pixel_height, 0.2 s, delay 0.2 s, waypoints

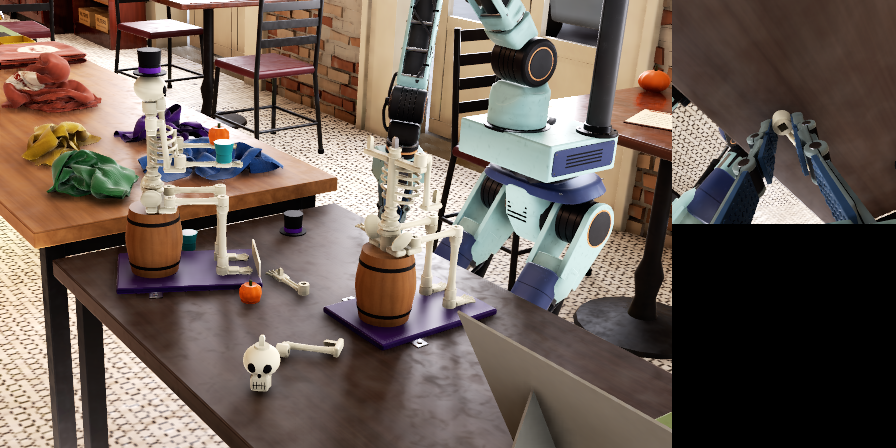R 141 696 1797, -5 99 16, -96 -1 -26, 19. Base. Camera 741, 2 36 93, 100 -4 0

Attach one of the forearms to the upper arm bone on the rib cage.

R398203125499534500481 B500500500
